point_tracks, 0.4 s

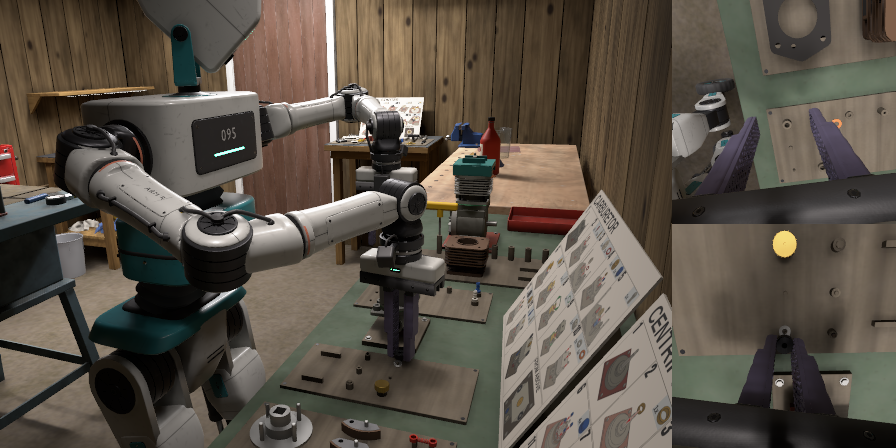R 109 211 911, 3 96 28, -86 -12 50, 18. L 116 37 1239, 3 96 28, 93 7 -35, 58. Base. Camera 480, -3 -96 -28
0: (400.4, 282.3, 0.878)
1: (410.5, 351.5, 0.902)
2: (389.9, 346.3, 0.921)
10: (385.5, 187.8, 1.206)
11: (402.5, 240.7, 1.225)
12: (369.5, 238.0, 1.252)
base: (0.000, 0.000, 0.000)

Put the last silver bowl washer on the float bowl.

0: (401.6, 280.4, 0.871)
1: (408.9, 349.4, 0.898)
2: (393.5, 345.6, 0.912)
10: (385.4, 187.9, 1.206)
11: (402.4, 240.9, 1.225)
12: (369.5, 238.1, 1.252)
